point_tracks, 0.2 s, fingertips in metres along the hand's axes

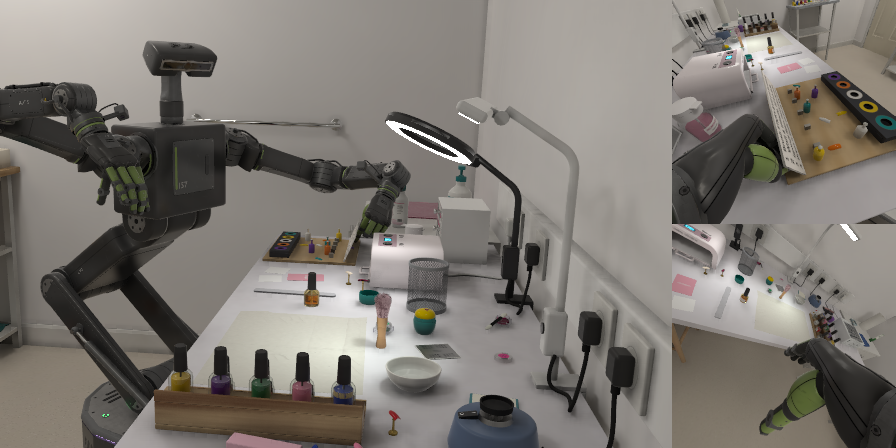R -420 -41 1337, -3 98 21, 86 13 -49, 96, tips 15 -12 123, 21 106 124, 4 106 125, -13 107 122, -28 104 102. L 60 39 1902, -50 83 23, 3 -25 97, 0, tips 15 -40 124, 17 -51 126, 6 -44 73, -10 -40 65, -22 -39 59. Base. Camera 455, 3 -98 -21
0: (118.8, 140.7, 1.311)
1: (100.5, 198.6, 1.365)
2: (142.3, 205.6, 1.308)
3 thumb: (0.015, -0.012, 0.123)
4 index: (0.021, 0.106, 0.124)
5 middle: (0.004, 0.106, 0.125)
6 ring: (-0.013, 0.107, 0.122)
7 little: (-0.028, 0.104, 0.102)
10: (378.7, 200.6, 1.875)
11: (356.4, 235.9, 1.912)
12: (356.4, 237.8, 1.892)
13 thumb: (0.015, -0.040, 0.124)
14 index: (0.017, -0.051, 0.126)
15 middle: (0.006, -0.044, 0.073)
16 ring: (-0.010, -0.040, 0.065)
17 little: (-0.022, -0.039, 0.059)
base: (0.000, 0.000, 0.000)

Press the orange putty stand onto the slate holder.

0: (118.8, 140.8, 1.311)
1: (100.6, 198.7, 1.365)
2: (142.4, 205.7, 1.308)
10: (378.8, 200.1, 1.887)
11: (356.7, 235.1, 1.924)
12: (356.7, 237.0, 1.904)
13 thumb: (0.015, -0.042, 0.124)
14 index: (0.017, -0.050, 0.125)
16 ring: (-0.010, -0.040, 0.064)
17 little: (-0.021, -0.039, 0.059)
